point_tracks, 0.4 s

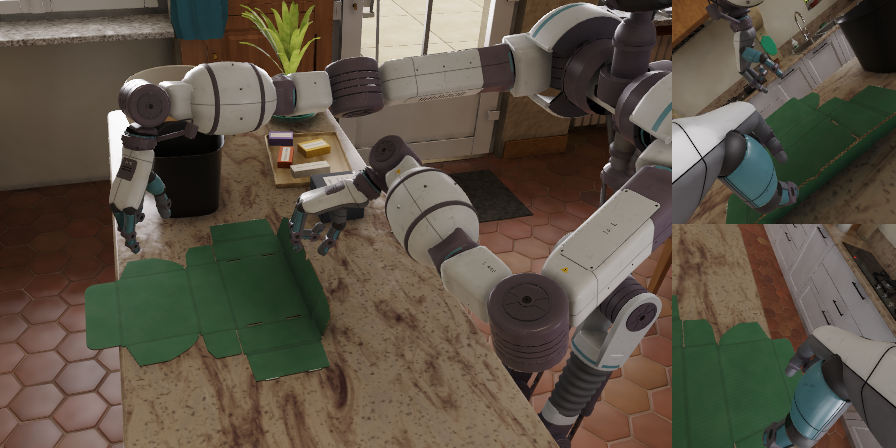R -373 8 1387, 9 68 72, -44 68 -59, 53, tips 21 8 154, 22 108 155, 9 54 93. L -52 44 1433, -24 85 47, 96 12 27, 17, tips 22 -32 153, 23 -84 155, 9 -55 93. Base. Camera 938, 3 -84 -55
0: (130.3, 183.6, 1.300)
1: (159.1, 214.9, 1.408)
2: (137.1, 239.7, 1.365)
3: (0.021, 0.008, 0.154)
4: (0.022, 0.108, 0.155)
5: (0.009, 0.054, 0.093)
10: (323.4, 193.8, 1.378)
11: (318.5, 245.4, 1.438)
12: (301.1, 243.4, 1.428)
13: (0.022, -0.032, 0.153)
14: (0.023, -0.084, 0.155)
15: (0.009, -0.055, 0.093)
base: (0.000, 0.000, 0.000)

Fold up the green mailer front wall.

0: (130.5, 184.4, 1.301)
1: (159.4, 215.7, 1.409)
2: (137.4, 240.5, 1.366)
3: (0.021, 0.007, 0.153)
10: (322.3, 193.3, 1.384)
11: (316.5, 243.9, 1.447)
12: (299.6, 243.0, 1.432)
13: (0.022, -0.031, 0.154)
